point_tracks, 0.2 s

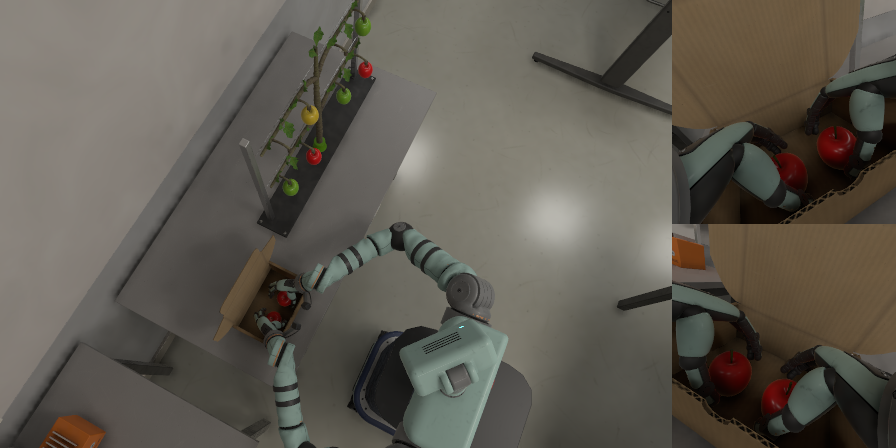R -178 250 1537, -22 68 70, -90 -43 13, 63, tips 13 1 104, 18 77 105, 4 77 105. L -202 301 1519, 20 -11 97, 89 43 -13, 63, tips 13 -1 105, 18 -77 105, 3 -77 105. Base. Camera 1576, 1 -32 -95
0: (286.1, 277.2, 1.453)
1: (291.9, 304.7, 1.532)
2: (269.7, 293.4, 1.543)
3: (0.013, 0.001, 0.104)
4: (0.018, 0.077, 0.105)
5: (0.004, 0.077, 0.105)
10: (259.5, 327.9, 1.402)
11: (284.0, 321.6, 1.513)
12: (261.5, 309.9, 1.524)
13: (0.013, -0.001, 0.105)
14: (0.018, -0.077, 0.105)
15: (0.003, -0.077, 0.105)
base: (0.000, 0.000, 0.000)

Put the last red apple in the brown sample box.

0: (285.6, 274.7, 1.424)
1: (291.8, 303.3, 1.502)
2: (268.1, 291.1, 1.514)
3: (0.013, -0.002, 0.105)
4: (0.018, 0.080, 0.105)
5: (0.004, 0.080, 0.105)
10: (257.9, 327.3, 1.371)
11: (283.5, 320.9, 1.482)
12: (259.1, 308.5, 1.493)
13: (0.013, 0.002, 0.105)
14: (0.018, -0.081, 0.105)
15: (0.003, -0.081, 0.105)
